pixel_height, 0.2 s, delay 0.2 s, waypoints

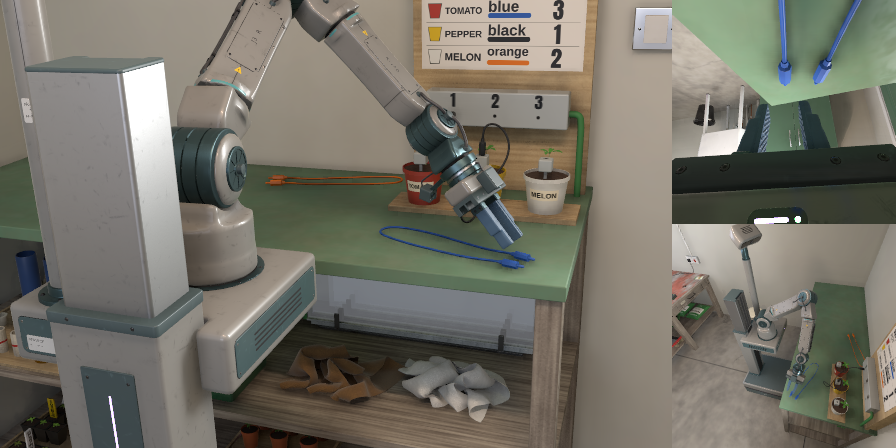R 273 482 1260, 54 75 -37, 57 -1 82, 30. Base. Camera 540, -1 33 94, 100 4 0

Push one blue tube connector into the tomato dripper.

R506254024500500500500 B500500500
